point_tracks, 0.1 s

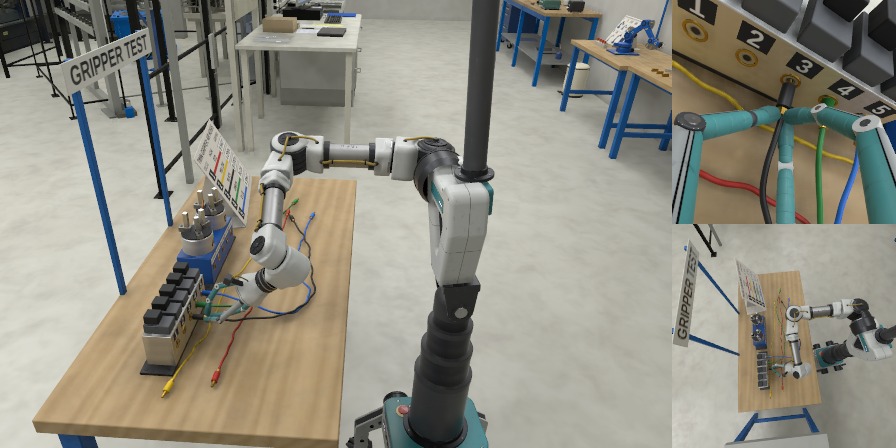R -325 235 1323, -75 47 46, 17 -54 82, 3, tips 0 -11 200, 5 3 199, -6 5 200. Base. Camera 917, 1 -87 -49
0: (239.7, 295.4, 1.268)
1: (206.9, 317.6, 1.314)
2: (210.2, 311.4, 1.333)
3: (0.000, -0.011, 0.200)
4: (0.005, 0.003, 0.199)
5: (-0.006, 0.005, 0.200)
base: (0.000, 0.000, 0.000)

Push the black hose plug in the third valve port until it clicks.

0: (233.3, 294.1, 1.271)
1: (200.8, 315.7, 1.318)
2: (203.9, 310.1, 1.335)
3: (0.000, -0.001, 0.196)
4: (-0.007, -0.004, 0.193)
5: (0.009, -0.005, 0.193)
